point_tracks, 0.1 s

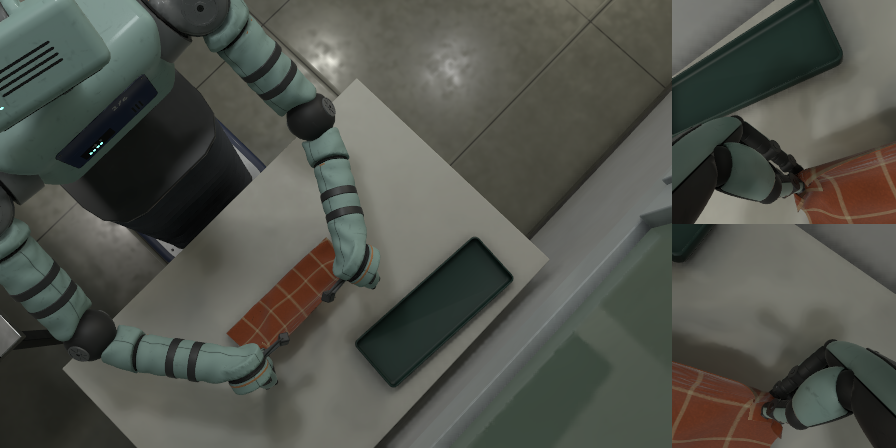R -149 273 1353, -17 -35 92, 29 87 39, 0, tips 14 31 105, 17 42 105, 4 40 106. L 28 104 1378, -46 -7 88, -81 -38 -46, 0, tips 13 -33 105, 19 -43 106, 2 -38 105. Base. Camera 1451, 0 -13 -99
0: (267.7, 389.2, 1.243)
1: (261.5, 351.4, 1.349)
2: (264.7, 359.1, 1.357)
3: (0.014, 0.031, 0.105)
4: (0.017, 0.042, 0.105)
5: (0.004, 0.040, 0.106)
10: (378.3, 281.2, 1.272)
11: (344.7, 271.0, 1.373)
12: (352.3, 274.2, 1.382)
13: (0.013, -0.033, 0.105)
14: (0.019, -0.043, 0.106)
15: (0.002, -0.038, 0.105)
base: (0.000, 0.000, 0.000)

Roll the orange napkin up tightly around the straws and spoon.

0: (275.1, 399.2, 1.254)
1: (267.6, 358.7, 1.357)
2: (270.7, 366.1, 1.366)
3: (0.014, 0.044, 0.101)
4: (0.017, 0.034, 0.102)
5: (0.004, 0.035, 0.104)
10: (387.4, 287.9, 1.283)
11: (352.0, 277.1, 1.382)
12: (359.4, 280.2, 1.392)
13: (0.014, -0.046, 0.100)
14: (0.017, -0.033, 0.102)
15: (0.004, -0.034, 0.103)
